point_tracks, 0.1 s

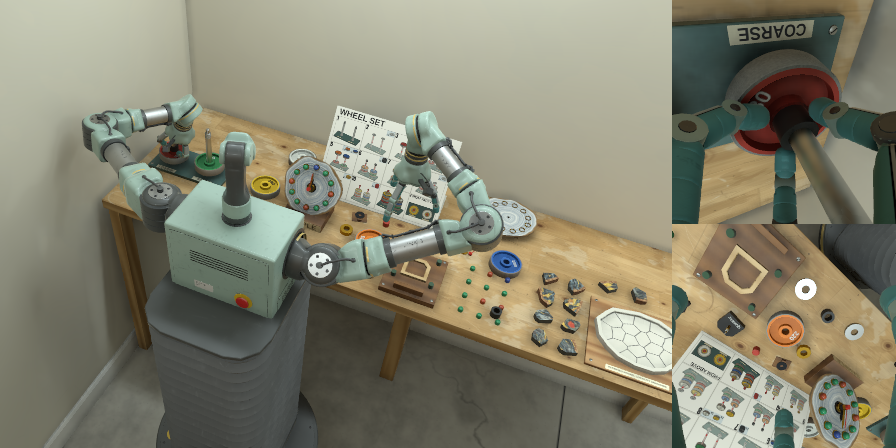R 185 -58 1650, -9 71 70, -98 -20 8, 142, tips 0 -82 147, 71 41 147, -71 41 147. L -542 -258 2100, -36 39 85, -93 -7 -36, 38, tips 0 30 146, 18 -11 143, -26 -14 147. Base. Camera 1409, 10 -71 -70
0: (412.7, 166.5, 1.566)
1: (434.7, 207.4, 1.644)
2: (374.6, 195.3, 1.656)
3: (0.000, -0.082, 0.147)
4: (0.071, 0.041, 0.147)
5: (-0.071, 0.041, 0.147)
10: (180.1, 128.3, 1.999)
11: (166.1, 145.7, 2.090)
12: (183.6, 147.7, 2.111)
13: (0.000, 0.030, 0.146)
14: (0.018, -0.011, 0.143)
15: (-0.026, -0.014, 0.147)
base: (0.000, 0.000, 0.000)

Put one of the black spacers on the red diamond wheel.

0: (412.8, 166.5, 1.566)
1: (434.8, 207.5, 1.644)
2: (374.7, 195.3, 1.656)
10: (180.1, 127.8, 1.996)
11: (165.3, 145.1, 2.087)
12: (184.3, 147.3, 2.109)
13: (0.000, 0.029, 0.146)
14: (0.026, -0.015, 0.145)
15: (-0.027, -0.014, 0.147)
base: (0.000, 0.000, 0.001)
